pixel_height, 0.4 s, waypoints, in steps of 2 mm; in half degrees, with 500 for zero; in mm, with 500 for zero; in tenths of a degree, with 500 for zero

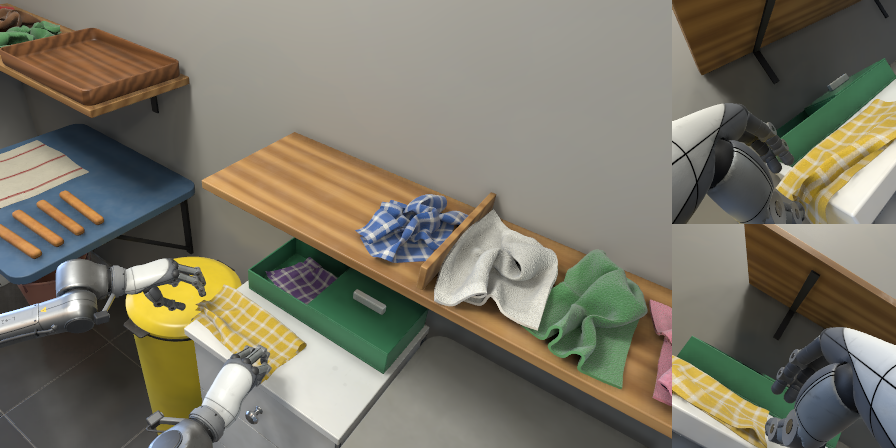R -99 847 645, 36 60 72, 35 -80 49, 25, tips 15 30 134, 26 71 135, 7 71 135, -11 44 71. L -266 853 832, 55 80 22, -72 59 -37, 40, tips 14 -22 134, 25 -79 135, 7 -79 135, -11 -44 71. Base. Camera 1637, 4 60 80, 100 -7 0

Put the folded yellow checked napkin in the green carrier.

R288348426477477536499t500500500i500501500m500500500r500500500 L178290393528531473501t500499501i500499500m500499500r500500500
